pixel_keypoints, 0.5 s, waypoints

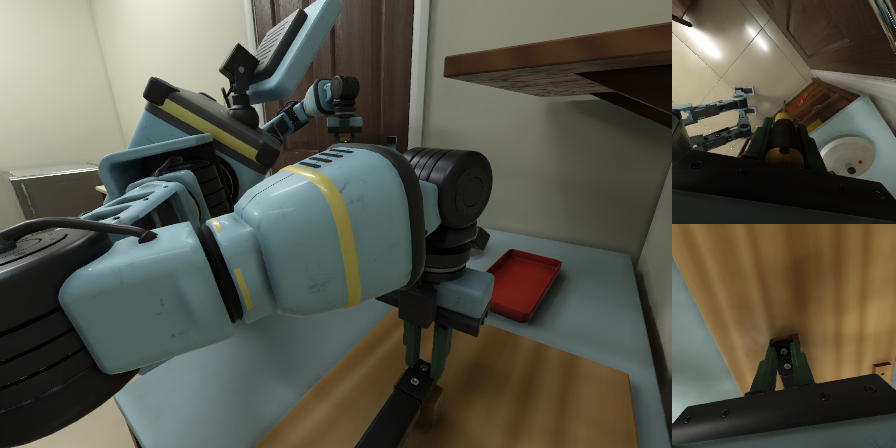R 105 160 354, 3 95 33, 79 18 -59, 20. L 31 -230 1010, 2 95 32, 100 1 -9, 33. Base. Camera 349, -3 -94 -33

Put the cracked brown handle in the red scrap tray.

R596540479 L508340500511397501505397498 B500500500
